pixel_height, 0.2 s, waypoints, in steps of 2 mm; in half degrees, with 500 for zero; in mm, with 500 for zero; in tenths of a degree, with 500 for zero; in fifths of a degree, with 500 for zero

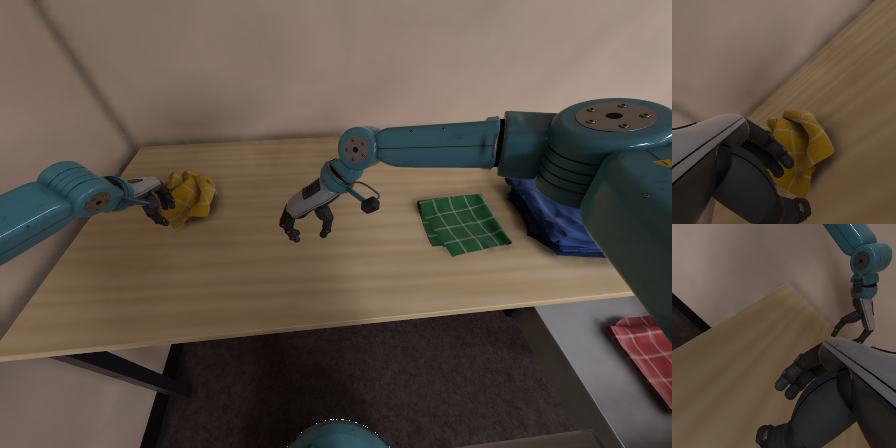R -57 427 346, 0 100 0, -100 0 -10, 42, tips 15 18 124, 21 75 125, 4 76 125. L -415 450 432, -2 99 10, 19 10 -98, 36, tips 15 -21 125, 21 -72 125, 4 -73 125. Base. Head -6 49. Camera 1329, 0 75 66, 100 0 0

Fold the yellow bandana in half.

R309233451500500500499t500501500i500500500m500500500 L163211439501495501499t500500500i500500500m500500500 B500500500
